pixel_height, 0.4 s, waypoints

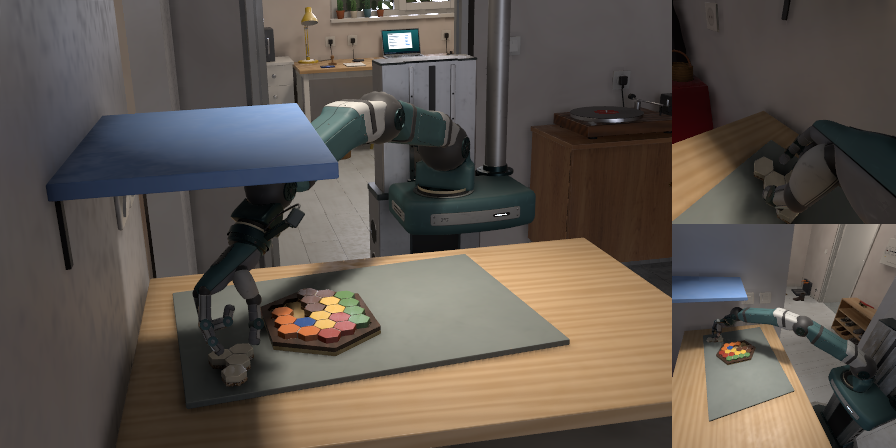R -160 477 940, 22 89 -40, -88 1 -47, 22, tips 15 21 124, 15 73 126, 7 43 74. Base. Camera 531, -1 31 95, 100 4 0

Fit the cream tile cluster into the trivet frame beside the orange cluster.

R236355029500500500505t500496500i500504500m500500500
